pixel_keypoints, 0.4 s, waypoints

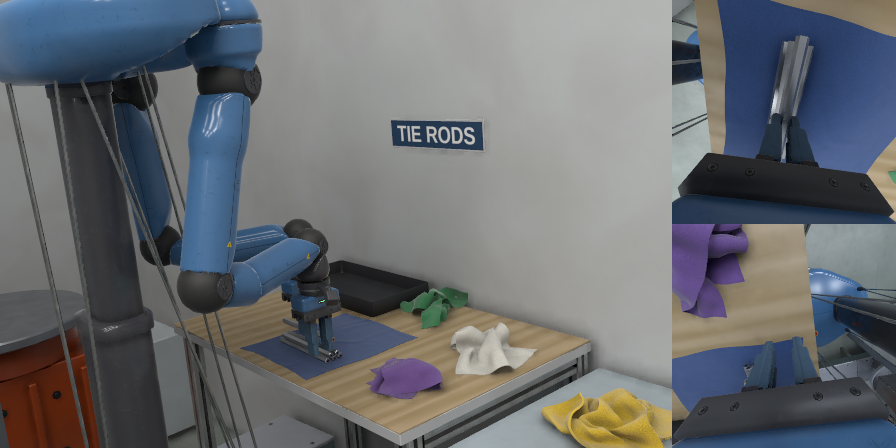R -34 263 1670, 10 97 22, -80 20 -56, 25. L -67 242 1840, 9 97 22, 79 -20 57, 12. Base. Camera 1544, -9 -97 -22

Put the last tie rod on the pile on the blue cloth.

R478602501492677501475686501 L467592503479661504464668501 B500500500
